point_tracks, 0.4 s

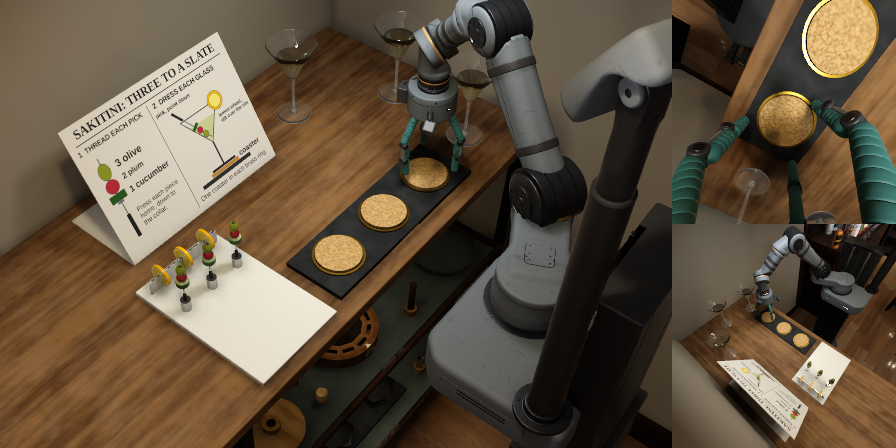R 197 -138 1941, 2 70 71, -83 41 -38, 106. Camera 1369, 1 -69 -73
0: (430.1, 114.6, 1.856)
1: (449.8, 147.4, 1.965)
2: (403.5, 170.1, 1.917)

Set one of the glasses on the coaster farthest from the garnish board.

0: (419.5, 107.7, 1.873)
1: (442.2, 133.9, 1.975)
2: (430.4, 159.9, 1.939)
